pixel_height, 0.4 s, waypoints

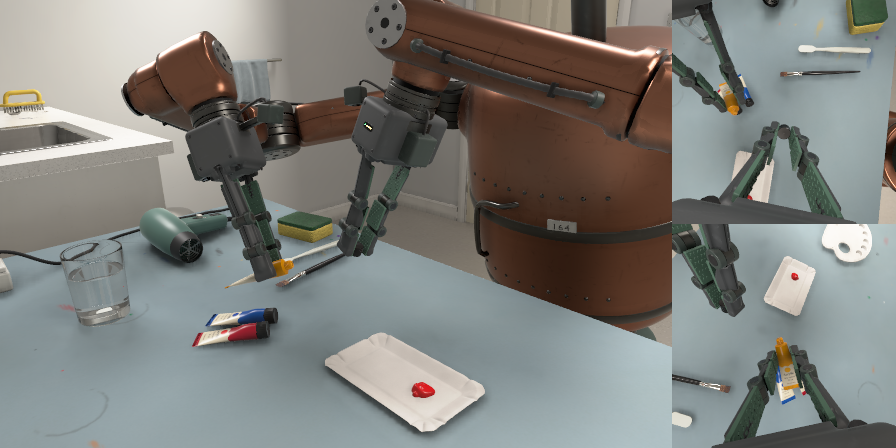R -98 256 603, 30 89 -35, -24 -28 -93, 24. L 21 242 638, -34 93 11, 81 23 54, 20. Camera 348, -1 33 95, 100 4 0

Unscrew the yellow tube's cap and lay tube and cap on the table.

R243314054532462532499 L388276052488500462494
